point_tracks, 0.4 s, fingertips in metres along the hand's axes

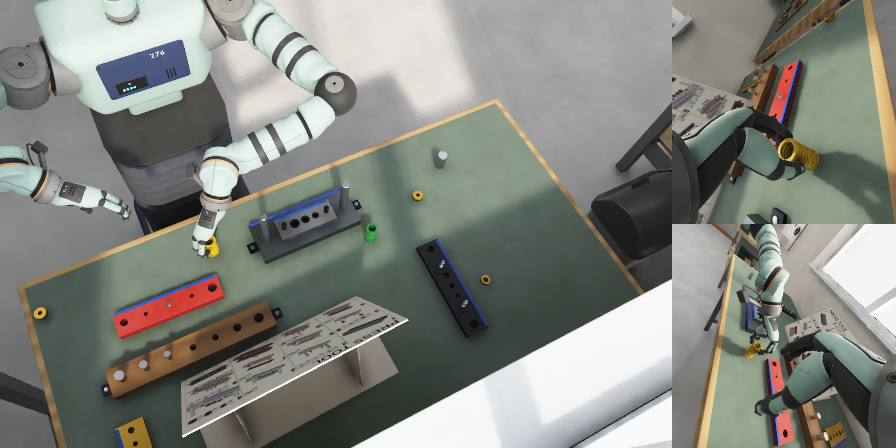R -462 -25 1140, 12 41 90, 98 10 -18, 69, tips 12 -2 104, 20 80 106, 6 81 105. L -289 42 1283, -4 45 89, 32 -84 44, 31, tips 13 -16 105, 20 -60 106, 6 -60 106. Base. Camera 1229, 4 -45 -89
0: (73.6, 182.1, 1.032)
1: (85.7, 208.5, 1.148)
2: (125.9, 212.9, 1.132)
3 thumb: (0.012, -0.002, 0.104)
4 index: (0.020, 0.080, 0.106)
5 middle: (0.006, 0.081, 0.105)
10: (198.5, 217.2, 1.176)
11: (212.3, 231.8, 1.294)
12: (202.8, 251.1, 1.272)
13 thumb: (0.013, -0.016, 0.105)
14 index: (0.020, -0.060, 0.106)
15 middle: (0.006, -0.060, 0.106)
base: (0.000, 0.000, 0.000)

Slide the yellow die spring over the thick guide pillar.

0: (73.6, 182.1, 1.032)
1: (85.7, 208.5, 1.148)
2: (126.0, 212.9, 1.132)
4 index: (0.020, 0.081, 0.106)
10: (198.4, 217.3, 1.177)
11: (210.5, 235.3, 1.291)
12: (204.6, 247.5, 1.277)
13 thumb: (0.013, -0.023, 0.104)
14 index: (0.020, -0.054, 0.105)
15 middle: (0.005, -0.055, 0.105)
